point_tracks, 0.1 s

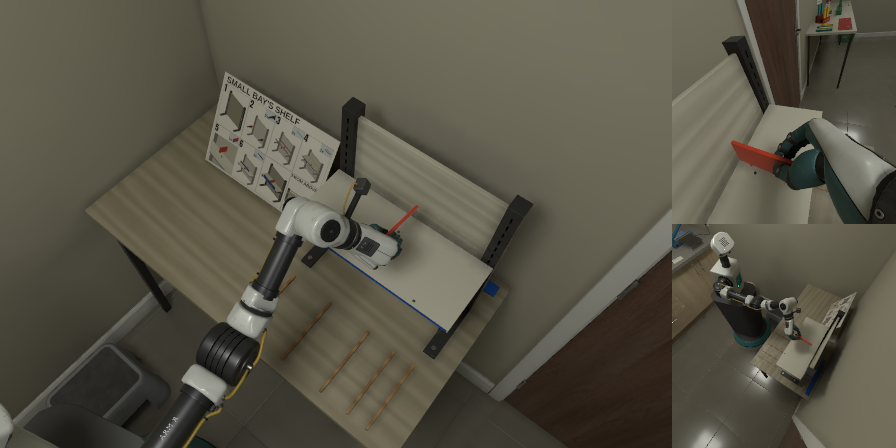R 112 26 1189, 26 -14 95, 78 61 -13, 2, tips 16 37 125, 23 55 125, 7 53 125, -10 42 56, -22 42 51. Base. Camera 1410, 2 -52 -86
0: (376.1, 244.8, 1.075)
1: (382.8, 231.8, 1.191)
2: (390.9, 238.1, 1.188)
3: (0.016, 0.037, 0.125)
4: (0.023, 0.055, 0.125)
5: (0.007, 0.053, 0.125)
6: (-0.010, 0.042, 0.056)
7: (-0.022, 0.042, 0.051)
base: (0.000, 0.000, 0.000)

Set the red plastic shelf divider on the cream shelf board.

0: (366.4, 237.6, 1.096)
1: (379.6, 230.1, 1.210)
2: (387.2, 235.1, 1.204)
3: (0.016, 0.051, 0.120)
4: (0.023, 0.049, 0.123)
5: (0.006, 0.045, 0.121)
6: (-0.011, 0.043, 0.056)
7: (-0.021, 0.041, 0.051)
